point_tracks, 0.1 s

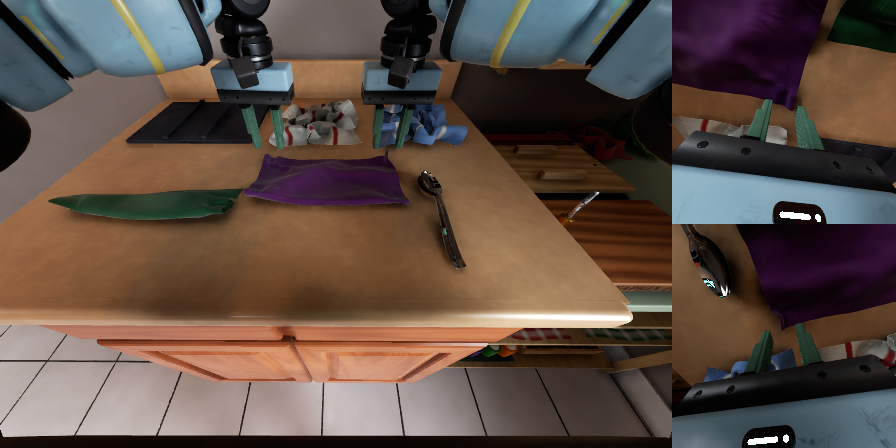R 99 -158 425, 0 66 75, -100 0 1, 33. L -128 -158 425, -2 66 75, -100 -4 1, 33. Base. Head 0 49. Camera 1159, 0 -66 -75
0: (400.6, 64.5, 0.335)
1: (400.9, 139.8, 0.425)
2: (372.9, 139.8, 0.425)
10: (250.9, 64.4, 0.335)
11: (253.7, 139.2, 0.426)
12: (281.4, 140.2, 0.425)
base: (0.000, 0.000, 0.000)
head: (0.001, 0.848)

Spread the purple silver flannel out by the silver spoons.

0: (399.7, 65.1, 0.340)
1: (400.2, 139.6, 0.430)
2: (372.5, 139.4, 0.431)
10: (251.3, 65.2, 0.337)
11: (254.1, 139.6, 0.427)
12: (281.7, 140.6, 0.427)
head: (0.003, 0.848)
